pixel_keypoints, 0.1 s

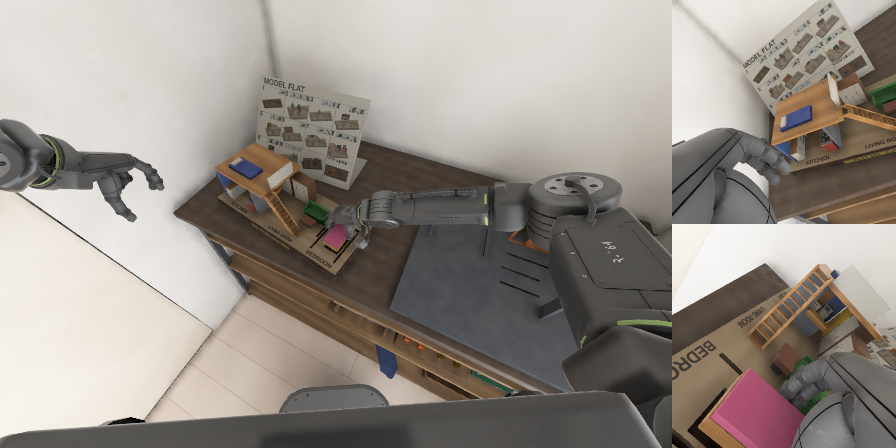R 11 22 708, -6 53 84, -82 -51 26, 43, tips 12 11 104, 20 66 106, 5 66 105, -8 36 47, -18 35 42. L -332 -42 426, 0 61 79, -11 78 -61, 60, tips 13 -3 105, 20 -75 105, 5 -75 105, -8 -33 56, -18 -33 50. Base. Camera 640, 0 -61 -79

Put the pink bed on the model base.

R506474502510518504496504499t501519497i499490499m500490498r500500500l500500500 L253370499292490495322437503t500500500i500500500m500501500r500500500l500500501 B500500500
